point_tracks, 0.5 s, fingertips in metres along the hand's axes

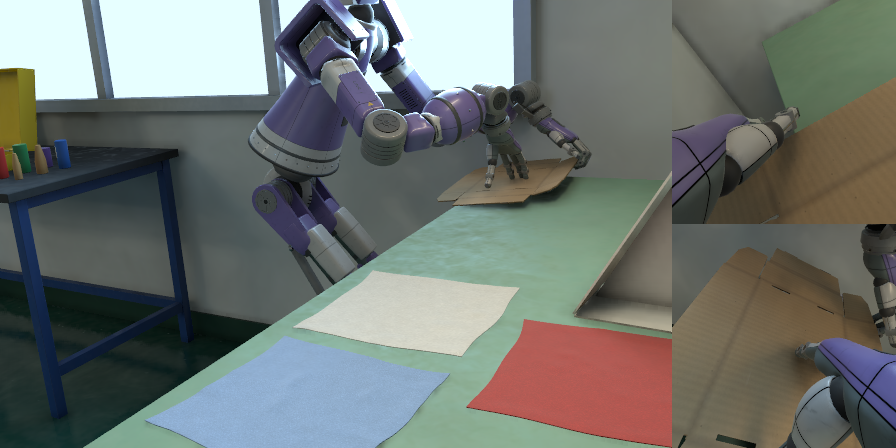R 397 -101 1789, -4 99 11, 64 -6 76, 96, tips 15 -6 124, 24 135 107, 6 153 102, -13 136 105. L 588 -142 1915, 1 99 15, -90 -5 43, 0, tips 65 -96 80, 24 -81 105, 5 -84 111, -14 -79 106. Base. Camera 1228, -8 -96 -27
0: (501.2, 131.9, 1.776)
1: (486.3, 181.8, 1.744)
2: (508.9, 181.2, 1.833)
3 thumb: (0.015, -0.006, 0.124)
4 index: (0.024, 0.135, 0.107)
5 middle: (0.006, 0.153, 0.102)
6 ring: (-0.013, 0.136, 0.105)
10: (561.9, 122.2, 1.897)
11: (556.4, 168.5, 1.919)
12: (564.3, 168.7, 1.911)
13 thumb: (0.065, -0.096, 0.080)
14 index: (0.024, -0.081, 0.105)
15 middle: (0.005, -0.084, 0.111)
16 ring: (-0.014, -0.079, 0.106)
base: (0.000, 0.000, 0.000)

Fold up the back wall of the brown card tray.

0: (501.6, 133.6, 1.778)
1: (485.4, 182.5, 1.744)
2: (507.7, 183.6, 1.833)
3 thumb: (0.015, -0.007, 0.124)
4 index: (0.025, 0.133, 0.108)
5 middle: (-0.002, 0.144, 0.112)
6 ring: (-0.012, 0.130, 0.110)
10: (561.5, 121.1, 1.895)
11: (556.3, 167.5, 1.917)
12: (564.2, 167.6, 1.908)
14 index: (0.023, -0.078, 0.104)
15 middle: (0.005, -0.084, 0.112)
